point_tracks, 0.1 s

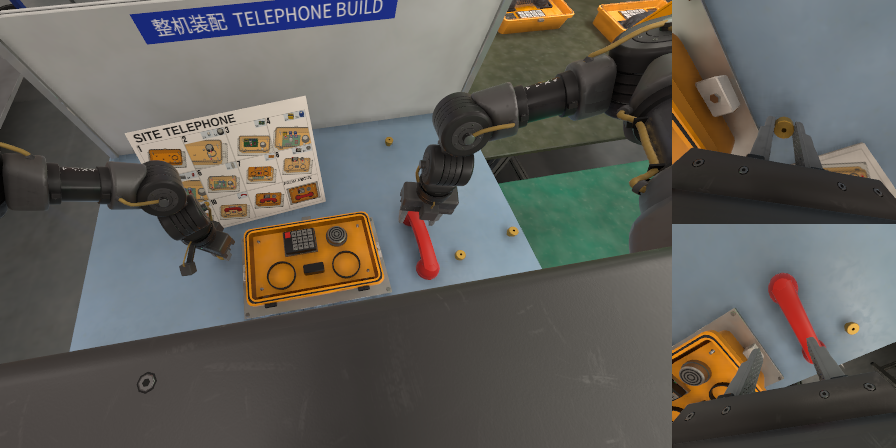R 196 -13 707, -1 44 90, 100 9 -4, 62. L -302 79 766, 0 44 90, -95 -29 14, 26. Base. Camera 1559, 0 -45 -90
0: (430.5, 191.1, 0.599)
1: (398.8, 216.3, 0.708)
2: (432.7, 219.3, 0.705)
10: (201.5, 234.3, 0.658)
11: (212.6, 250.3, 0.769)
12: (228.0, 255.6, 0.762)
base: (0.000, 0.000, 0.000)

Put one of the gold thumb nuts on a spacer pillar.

0: (430.6, 191.2, 0.599)
1: (398.9, 216.4, 0.708)
2: (432.8, 219.4, 0.705)
10: (196.4, 229.1, 0.611)
11: (210.7, 248.0, 0.720)
12: (223.7, 251.4, 0.716)
